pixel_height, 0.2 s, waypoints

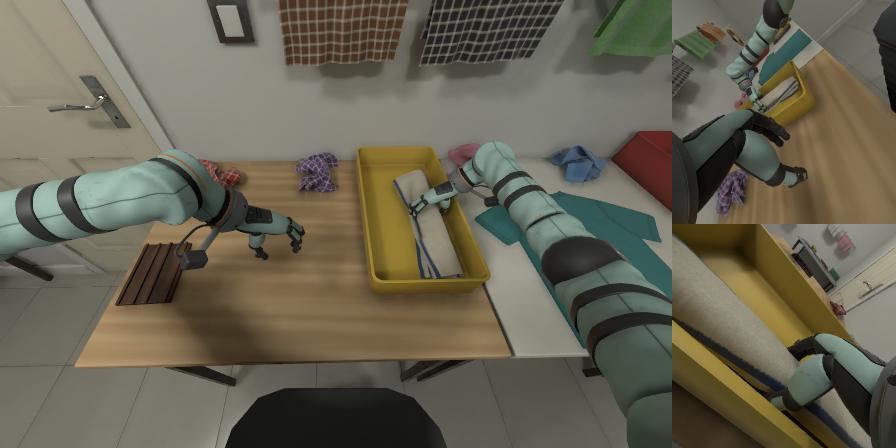R 257 525 447, 0 100 0, -100 0 1, 51, tips 13 10 104, 18 73 105, 4 74 105. L -103 381 241, 0 100 0, -94 0 -34, 43, tips 13 -11 105, 18 -67 106, 3 -67 106. Base. Head 0 43. Camera 542, 0 78 62, 100 0 0

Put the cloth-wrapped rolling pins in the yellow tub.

R426215016500500500485t501506500i499494500m500497500 L279250161500500500499t500500500i500500500m500500500
